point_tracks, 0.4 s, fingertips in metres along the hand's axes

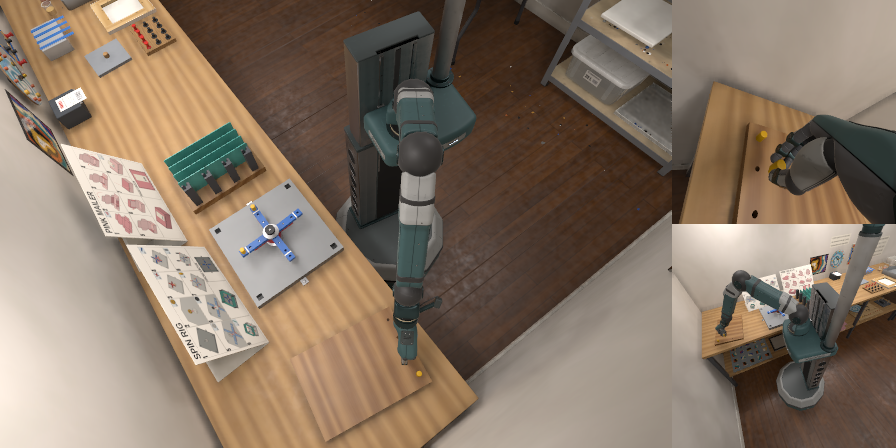R 204 361 1162, 8 42 91, -8 91 -41, 7, tips 15 34 124, 25 55 126, 6 57 125. Base. Camera 2100, -8 -42 -90
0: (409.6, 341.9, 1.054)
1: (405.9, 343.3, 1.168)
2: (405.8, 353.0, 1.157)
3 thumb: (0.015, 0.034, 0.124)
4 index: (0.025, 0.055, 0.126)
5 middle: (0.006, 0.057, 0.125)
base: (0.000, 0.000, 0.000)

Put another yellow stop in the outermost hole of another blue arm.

0: (385.6, 310.1, 1.085)
1: (384.5, 316.4, 1.197)
2: (383.5, 323.1, 1.188)
3 thumb: (0.017, 0.051, 0.118)
4 index: (0.022, 0.045, 0.121)
5 middle: (0.006, 0.050, 0.121)
